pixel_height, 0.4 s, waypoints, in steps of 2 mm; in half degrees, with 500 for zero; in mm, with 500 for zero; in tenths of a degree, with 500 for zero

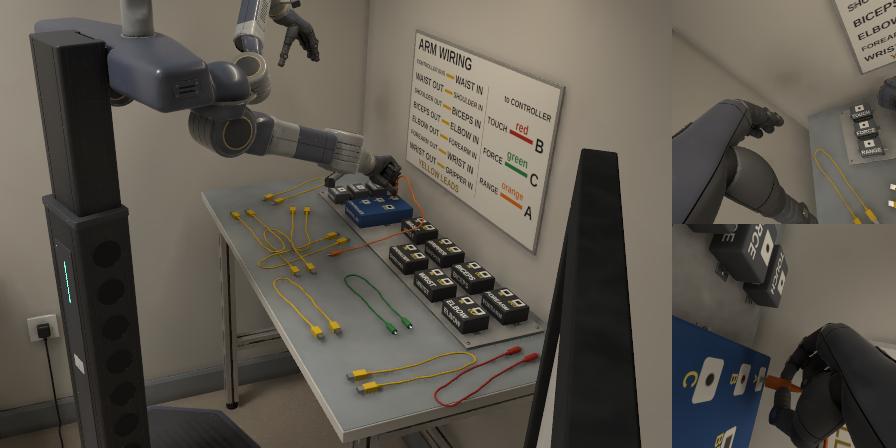R 202 767 1832, 76 64 -11, 13 1 99, 1, tips 17 35 106, 18 56 109, 6 45 62, -10 43 56, -22 42 51. L -85 423 1896, 0 100 0, -74 0 -67, 96, tips 15 12 123, 21 -106 124, 4 -106 125, -13 -107 122, -28 -104 102. Base. Camera 1637, 1 43 90, 100 -3 0

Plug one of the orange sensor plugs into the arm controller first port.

R395191433500500501499t503519489i505481486m500499500r500500500l500500500 L298059607 B500500500
